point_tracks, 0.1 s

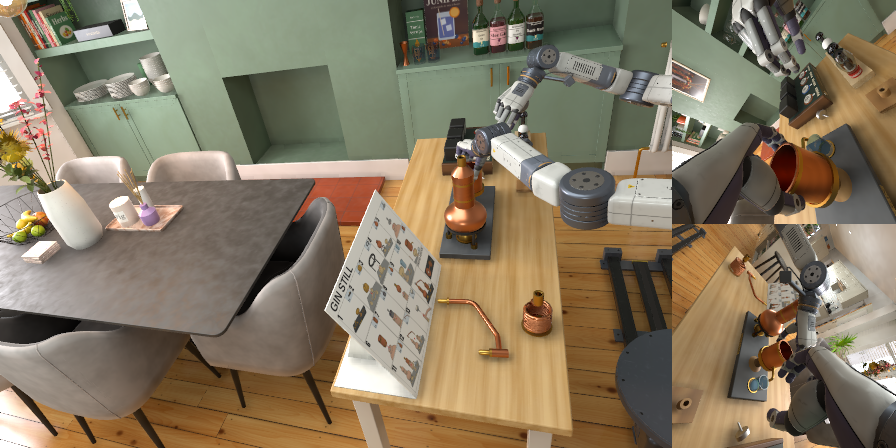R 528 -293 1395, -12 74 67, -67 44 -60, 46, tips 15 16 124, 24 77 125, 6 77 125, -10 40 66, -21 39 60. L 404 -163 1367, -7 67 73, 0 74 -68, 71, tips 15 -3 125, 24 -89 126, 7 -90 126, -10 -43 56, -22 -41 51. Base. Camera 899, -21 -79 -58
0: (521.5, 91.9, 1.315)
1: (510.6, 124.8, 1.415)
2: (501.3, 131.4, 1.375)
3: (0.015, 0.016, 0.124)
4: (0.024, 0.077, 0.125)
5: (0.006, 0.077, 0.125)
6: (-0.010, 0.040, 0.066)
7: (-0.021, 0.039, 0.060)
10: (480.6, 136.9, 1.279)
11: (471.4, 179.3, 1.336)
12: (465.5, 159.5, 1.398)
13: (0.015, -0.003, 0.125)
14: (0.024, -0.089, 0.126)
15: (0.007, -0.090, 0.126)
16: (-0.010, -0.043, 0.056)
17: (-0.022, -0.041, 0.051)
base: (0.000, 0.000, 0.000)

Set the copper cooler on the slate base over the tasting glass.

0: (524.6, 98.5, 1.274)
1: (512.8, 132.6, 1.370)
2: (504.5, 138.7, 1.335)
3: (0.015, 0.020, 0.124)
4: (0.024, 0.074, 0.125)
5: (0.006, 0.072, 0.125)
6: (-0.010, 0.040, 0.065)
7: (-0.021, 0.039, 0.059)
10: (480.9, 135.0, 1.275)
11: (471.9, 178.3, 1.330)
12: (465.6, 157.2, 1.396)
13: (0.015, 0.000, 0.125)
14: (0.024, -0.093, 0.126)
15: (0.007, -0.094, 0.125)
16: (-0.010, -0.041, 0.056)
17: (-0.021, -0.040, 0.052)
